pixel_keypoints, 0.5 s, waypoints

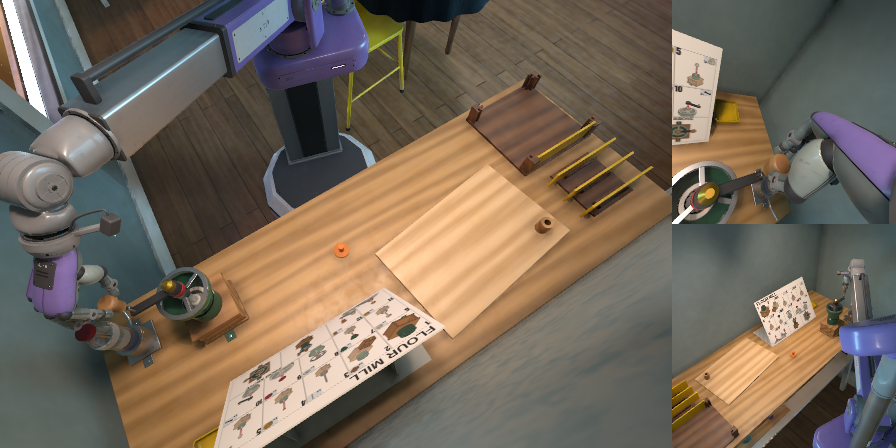R -381 132 561, 8 42 91, -27 88 -38, 20, tips 15 27 122, 24 61 123, 7 63 123, -8 28 64, -17 31 57. Base. Camera 843, -8 -42 -91

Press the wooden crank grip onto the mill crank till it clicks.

R216592529279607518272631528t503525490i498489497m499487495r500500499l501500501
